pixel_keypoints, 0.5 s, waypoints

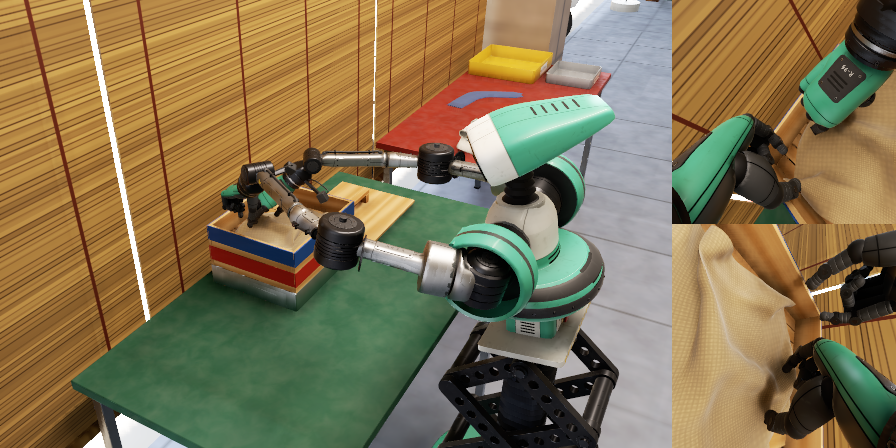R -196 -20 1883, -29 54 79, -81 30 -50, 35, tips 15 12 124, 15 82 125, 6 43 74, -10 41 66, -22 39 59. L -239 -16 1756, -4 82 57, 57 49 -66, 22, tips 15 -21 124, 15 -73 125, 6 -43 74, -10 -40 66, -22 -39 60. Base. Camera 1095, -1 -86 -51

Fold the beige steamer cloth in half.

R439454502437487501423494503t500506500i499495500m500500500r500500500l500500500 L407431500414496498404483501t500500500i499499500m500500500r500500500l500500500 B500500500
